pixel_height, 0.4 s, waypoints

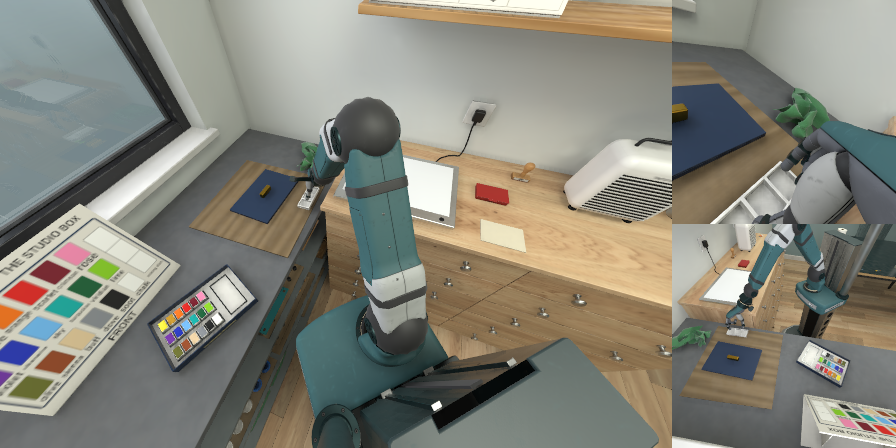R -111 652 640, -29 96 1, 2 0 100, 38, tips 15 10 124, 15 83 125, 6 43 74. Base. Camera 710, 0 81 59, 100 0 0

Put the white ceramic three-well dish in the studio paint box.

R308194029500500500501t500501500m500500499
